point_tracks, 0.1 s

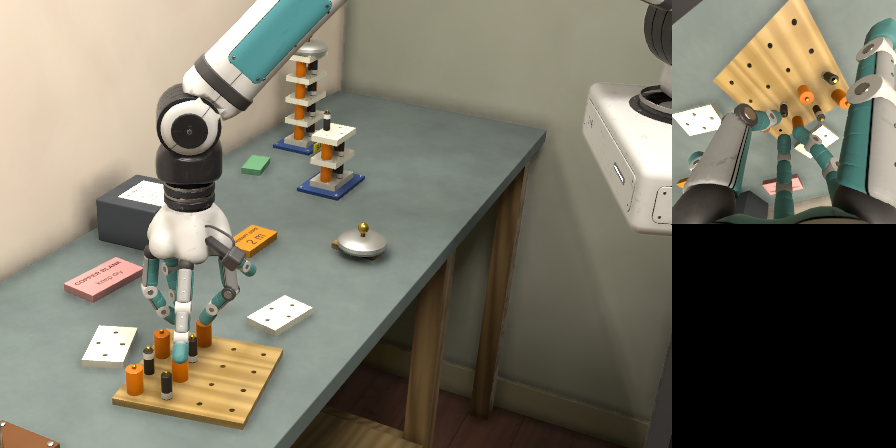R -181 109 1129, -6 90 43, -96 -17 22, 22, tips 0 -19 146, 111 -36 131, 11 16 147, -11 15 147, -110 -35 132. Camera 673, 5 -90 -43
0: (189.0, 223.5, 1.077)
1: (205.8, 313.3, 1.124)
2: (174.9, 307.1, 1.134)
3: (0.000, -0.019, 0.146)
4: (0.111, -0.036, 0.131)
5: (0.011, 0.016, 0.147)
6: (-0.011, 0.015, 0.147)
7: (-0.110, -0.035, 0.132)

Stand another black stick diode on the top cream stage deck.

0: (189.0, 225.3, 1.079)
1: (206.2, 315.0, 1.125)
2: (175.2, 308.8, 1.135)
4: (0.114, -0.037, 0.128)
5: (0.012, 0.016, 0.147)
7: (-0.113, -0.037, 0.128)
